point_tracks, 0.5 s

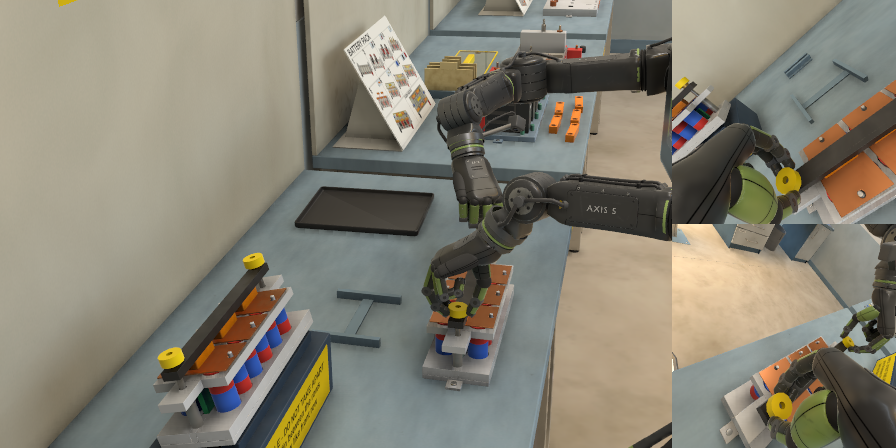R 263 18 1657, 4 91 41, 19 40 -90, 21, tips 14 29 123, 23 65 124, 5 64 124, -10 40 62, -21 39 56. L 187 126 1421, 5 91 40, 94 9 -32, 21, tips 15 -30 123, 24 -66 125, 6 -66 124, -9 -40 62, -21 -40 56. Base. Camera 822, -4 -91 -40
0: (485.7, 169.7, 1.607)
1: (480.4, 228.5, 1.675)
2: (488.1, 238.0, 1.638)
3: (0.014, 0.029, 0.123)
4: (0.023, 0.065, 0.124)
5: (0.005, 0.064, 0.124)
6: (-0.010, 0.040, 0.062)
7: (-0.021, 0.039, 0.056)
10: (458.5, 234.3, 1.372)
11: (471.7, 308.0, 1.414)
12: (445.0, 304.8, 1.427)
13: (0.015, -0.030, 0.123)
14: (0.024, -0.066, 0.125)
15: (0.006, -0.066, 0.124)
16: (-0.009, -0.040, 0.062)
17: (-0.021, -0.040, 0.056)
base: (0.000, 0.000, 0.000)

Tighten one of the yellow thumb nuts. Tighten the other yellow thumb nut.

0: (486.7, 169.8, 1.606)
1: (488.3, 230.6, 1.665)
2: (481.9, 236.2, 1.645)
3: (0.019, 0.057, 0.112)
4: (0.021, 0.051, 0.120)
5: (0.005, 0.051, 0.119)
6: (-0.010, 0.041, 0.058)
7: (-0.021, 0.040, 0.052)
10: (459.2, 233.8, 1.372)
11: (462.9, 309.5, 1.410)
12: (453.3, 302.2, 1.432)
13: (0.018, -0.057, 0.113)
14: (0.022, -0.051, 0.120)
15: (0.006, -0.051, 0.119)
16: (-0.010, -0.041, 0.058)
17: (-0.021, -0.040, 0.053)
